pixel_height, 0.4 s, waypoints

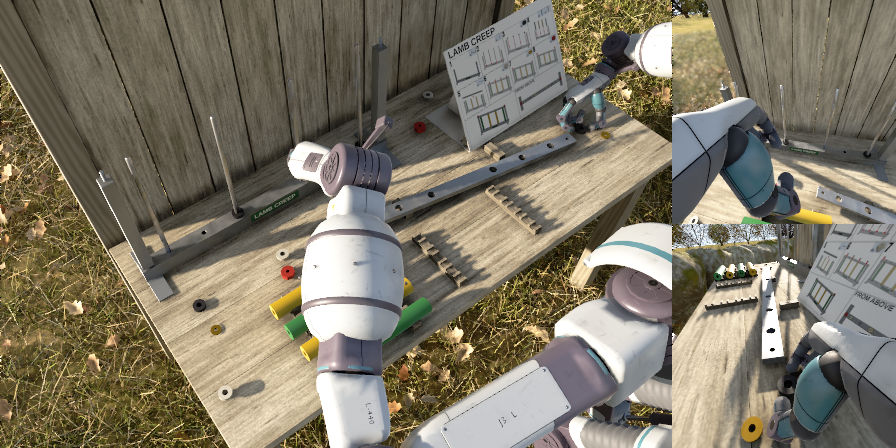R 674 1326 1324, 5 82 -57, -100 0 -9, 26, tips 24 26 133, 25 90 135, 8 54 93. L -43 892 788, 20 89 42, 90 0 -44, 25, tips 24 -27 133, 25 -90 135, 9 -54 92. Base. Camera 1326, -3 80 60, 100 4 0

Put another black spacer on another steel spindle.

R580131000500500500494t500505500i500496500m500501500 L329175434500500500501t500500500i500500500m500500500 B500500500
